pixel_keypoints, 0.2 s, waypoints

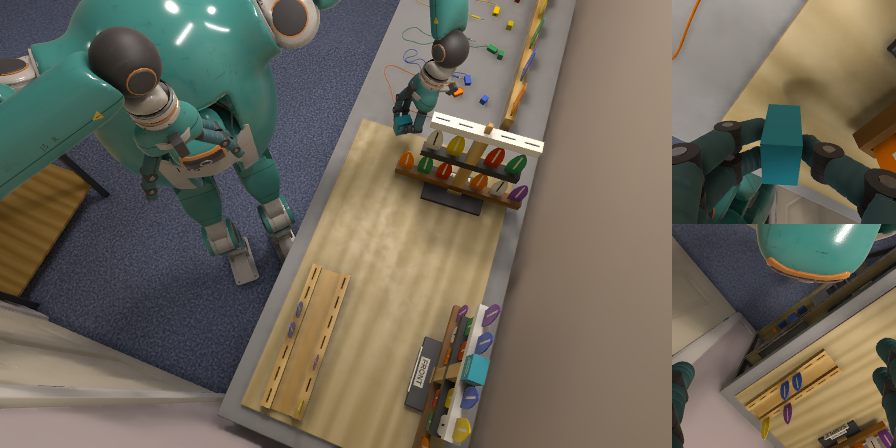R -225 -87 688, 1 37 93, 82 -53 21, 126, tips 0 -75 146, 12 74 147, -12 74 147. L 165 -244 1057, -25 42 87, 24 90 -36, 18, tips 0 16 145, 12 -19 147, -12 -19 146. Base. Camera 985, -1 -37 -93

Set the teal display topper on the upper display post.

R329351500316453501398383499 L605280442581340451579327447t500475487i500520492m500520492 B500500500
